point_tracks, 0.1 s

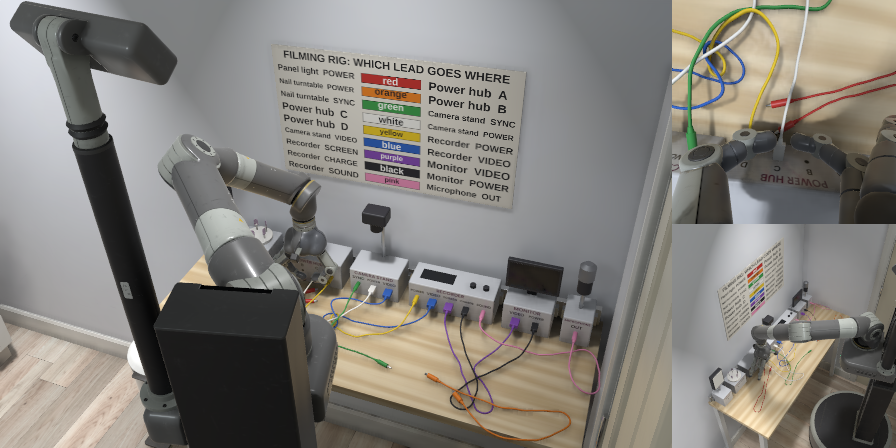R -73 152 1937, 5 83 55, -95 -13 29, 16, tips 0 -21 158, 30 124 158, 0 18 160, -30 123 159. Base. Camera 1312, -6 -81 -59
0: (305.0, 242.5, 1.872)
1: (314.4, 279.6, 1.932)
2: (302.1, 277.6, 1.943)
3: (0.000, -0.021, 0.158)
4: (0.030, 0.124, 0.158)
5: (0.000, 0.018, 0.160)
6: (-0.030, 0.123, 0.159)
base: (0.000, 0.000, 0.000)

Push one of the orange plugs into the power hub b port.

0: (296.7, 240.6, 1.853)
1: (306.3, 278.0, 1.914)
2: (294.1, 275.8, 1.925)
4: (0.030, 0.125, 0.157)
5: (0.000, 0.019, 0.160)
6: (-0.030, 0.125, 0.157)
